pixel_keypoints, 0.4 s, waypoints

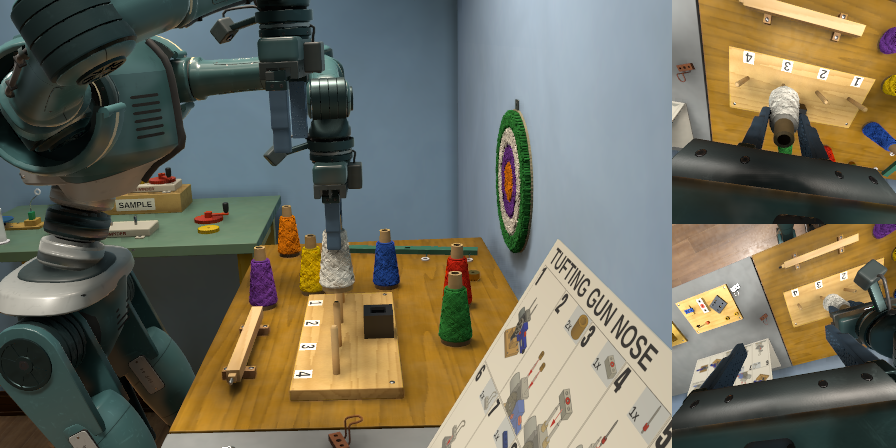R -56 -112 895, 5 96 26, 12 -26 96, 110. L -2 20 1082, 5 96 26, 6 -27 96, 39. Base. Camera 494, -5 -97 -26

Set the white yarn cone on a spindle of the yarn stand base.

R449221500 L494449511499554508497570512 B500500500
